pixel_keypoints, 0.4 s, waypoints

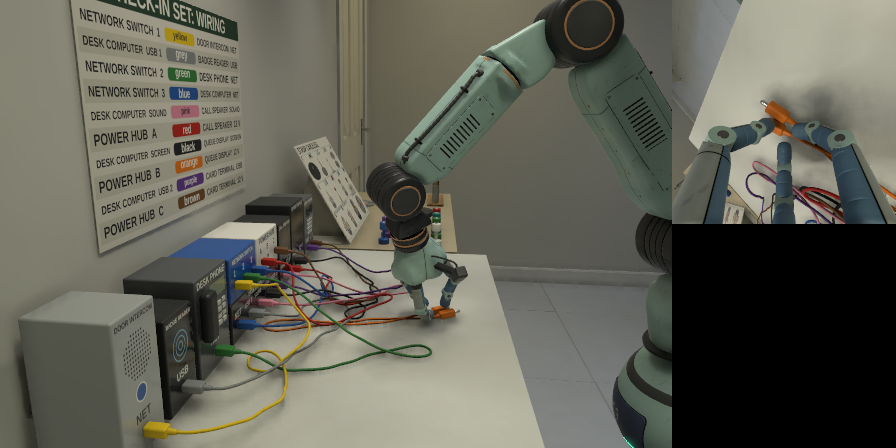R 172 145 968, 32 78 54, -93 37 1, 23, tips 0 -21 147, 12 12 146, -18 11 146. Base. Camera 381, -1 -98 -22

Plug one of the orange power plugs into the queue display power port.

R580550484610617485584633485t500500500i511502503m500500500 B500500500
